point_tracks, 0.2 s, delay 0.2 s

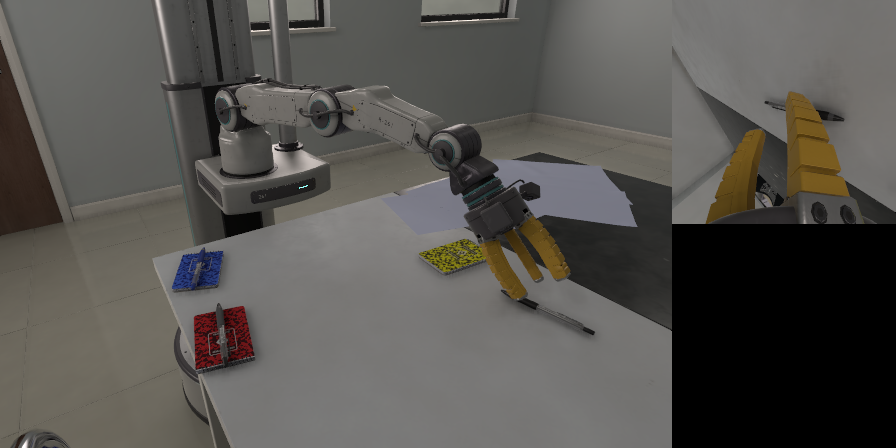R 309 89 646, 50 86 -11, -50 39 78, 52. Camera 1173, -3 -90 -44
0: (495.9, 213.9, 0.659)
1: (560.2, 274.8, 0.618)
2: (518.9, 288.2, 0.674)

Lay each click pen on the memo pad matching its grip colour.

0: (493.9, 226.6, 0.668)
1: (556.2, 287.6, 0.628)
2: (517.9, 299.4, 0.681)
